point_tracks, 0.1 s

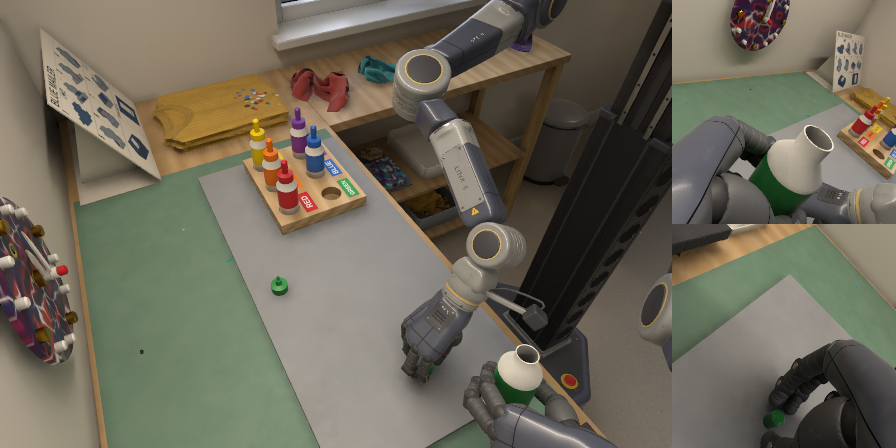R 156 236 752, 2 70 71, -80 44 -41, 22, tips 15 28 125, 23 65 126, 6 65 126, -10 40 66, -22 39 59. L 192 174 514, 4 -27 96, 100 1 -3, 19, tips 15 -28 124, 23 -60 125, 6 -64 125, -10 -43 56, -22 -41 51. Base. Camera 731, -1 -70 -71
0: (439.5, 325.8, 0.667)
1: (437.7, 357.4, 0.761)
2: (419.8, 371.8, 0.744)
3: (0.015, 0.028, 0.125)
4: (0.023, 0.065, 0.126)
5: (0.006, 0.065, 0.126)
6: (-0.010, 0.040, 0.066)
7: (-0.022, 0.039, 0.059)
10: (548.1, 457.5, 0.398)
11: (521.5, 376.8, 0.513)
12: (486.5, 375.9, 0.514)
13: (0.015, -0.028, 0.124)
14: (0.023, -0.060, 0.125)
15: (0.006, -0.064, 0.125)
16: (-0.010, -0.043, 0.056)
17: (-0.022, -0.041, 0.051)
base: (0.000, 0.000, 0.000)

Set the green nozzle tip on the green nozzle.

0: (438.6, 325.5, 0.667)
1: (437.0, 357.1, 0.761)
2: (418.8, 371.6, 0.744)
5: (0.006, 0.066, 0.126)
6: (-0.010, 0.040, 0.065)
7: (-0.021, 0.039, 0.059)
10: (548.3, 457.6, 0.398)
11: (514.9, 376.7, 0.513)
12: (493.3, 376.1, 0.514)
13: (0.016, -0.037, 0.122)
14: (0.023, -0.055, 0.124)
15: (0.006, -0.060, 0.123)
16: (-0.011, -0.043, 0.056)
17: (-0.021, -0.041, 0.051)
